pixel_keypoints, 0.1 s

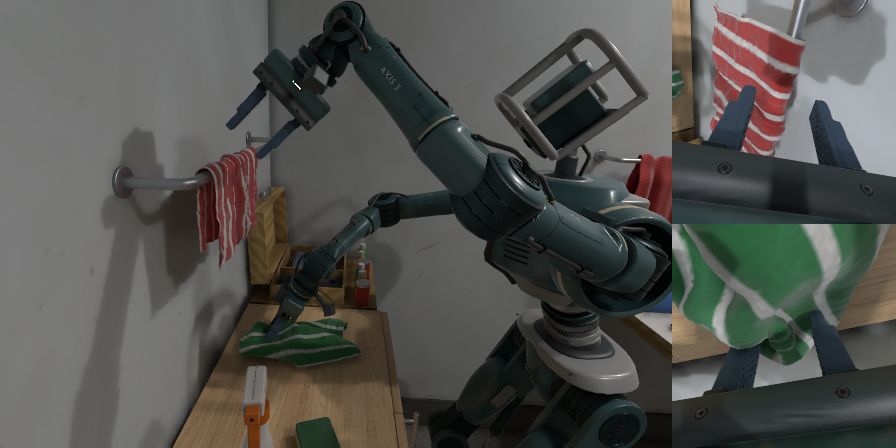R -155 261 963, -55 79 26, -4 29 -96, 44. L -131 -132 589, -73 65 23, -69 -70 -20, 50. Base. Camera 585, 3 -95 -30

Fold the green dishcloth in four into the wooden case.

R462590494439634495434656494 L469283499 B500500500
